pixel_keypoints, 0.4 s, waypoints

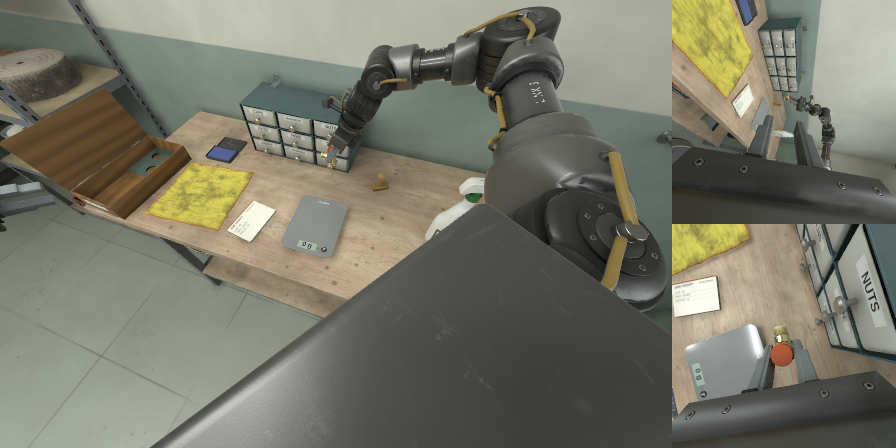R -14 -221 750, -39 38 84, 38 -76 52, 25. L -599 -59 476, 75 -35 56, 33 -54 -77, 30. Base. Camera 1558, 0 -56 -83

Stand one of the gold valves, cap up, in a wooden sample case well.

R511355499493398508495392491 L122484498 B500500525
